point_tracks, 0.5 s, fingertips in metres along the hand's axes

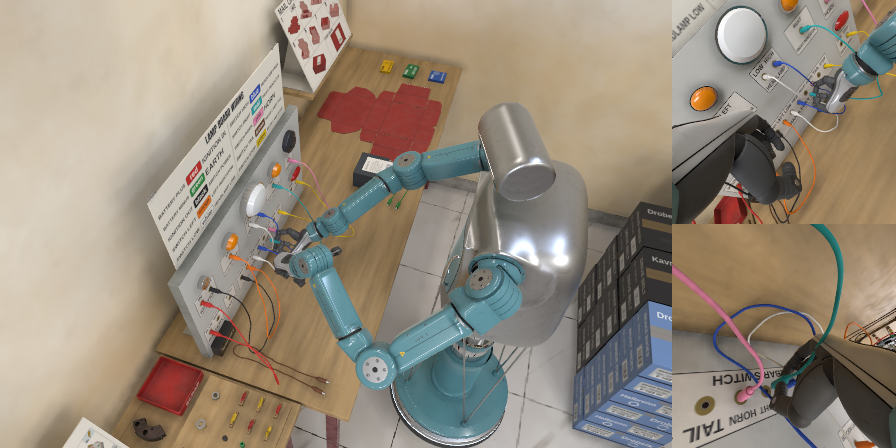R -203 56 1553, -95 -20 24, -18 98 10, 0, tips 17 35 107, 19 56 109, 6 45 62. L -127 154 1349, -1 64 77, 80 47 -38, 12, tips 17 -28 107, 17 -66 108, 6 -43 74. Base. Camera 1329, 0 -64 -77
0: (306.8, 248.3, 1.524)
1: (272.2, 237.3, 1.552)
2: (271.2, 243.5, 1.554)
3 thumb: (0.017, 0.035, 0.107)
4 index: (0.019, 0.056, 0.109)
5 middle: (0.006, 0.045, 0.062)
10: (286.6, 252.9, 1.257)
11: (293.9, 281.2, 1.343)
12: (285.3, 275.4, 1.355)
13 thumb: (0.017, -0.028, 0.107)
14 index: (0.017, -0.066, 0.108)
15 middle: (0.006, -0.043, 0.074)
base: (0.000, 0.000, 0.000)

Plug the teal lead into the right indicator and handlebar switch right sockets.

0: (302.7, 246.4, 1.529)
1: (268.0, 236.0, 1.554)
2: (267.0, 242.2, 1.556)
3 thumb: (0.020, 0.055, 0.094)
4 index: (0.023, 0.037, 0.095)
10: (286.5, 252.9, 1.257)
11: (293.9, 281.3, 1.343)
12: (285.2, 275.5, 1.355)
15 middle: (0.006, -0.044, 0.074)
